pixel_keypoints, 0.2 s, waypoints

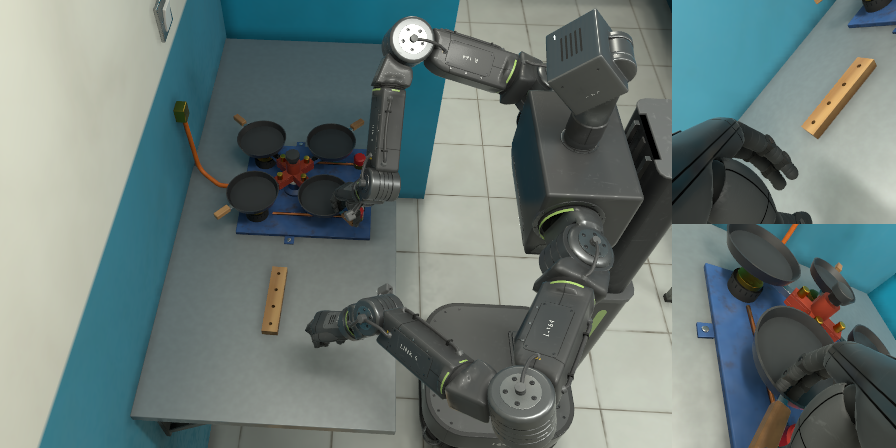R 27 -20 1488, 4 63 77, -63 -58 51, 48, tips 12 9 105, 20 70 105, 6 71 105, -8 33 49, -18 33 44. L -12 228 1273, 0 59 81, 95 25 -19, 26, tips 12 -20 104, 20 -58 105, 6 -58 105, -8 -34 56, -18 -33 49. Base. Camera 1279, 0 -59 -81

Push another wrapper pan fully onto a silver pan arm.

R511431498520493501504474496t503538488i498479496m500480495r500500500l500500500 L492624500505673499481661501t500500500i499500500r500499499l500500499 B500500500
